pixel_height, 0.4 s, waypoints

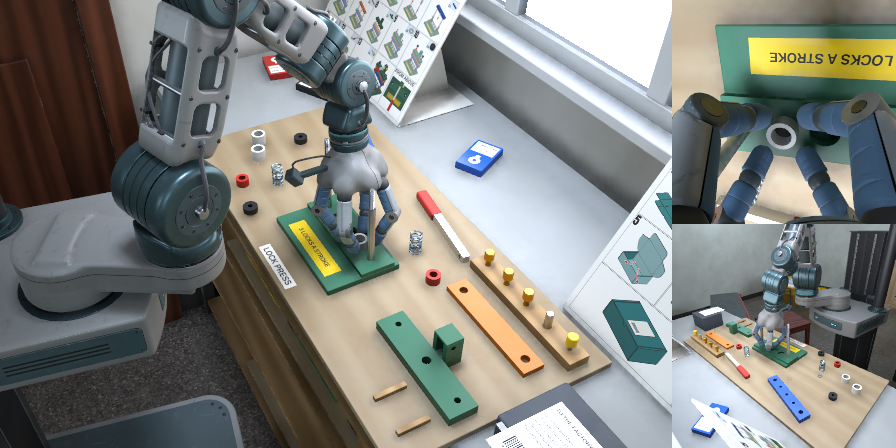R 24 773 861, 8 98 -17, 31 14 94, 38, tips 0 -28 157, 29 0 157, 0 29 157, -28 0 157. Base. Camera 826, -1 66 75, 100 2 0

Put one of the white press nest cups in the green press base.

R357223074500500500502t500500500i501500501m500502500r500500500 B500500500
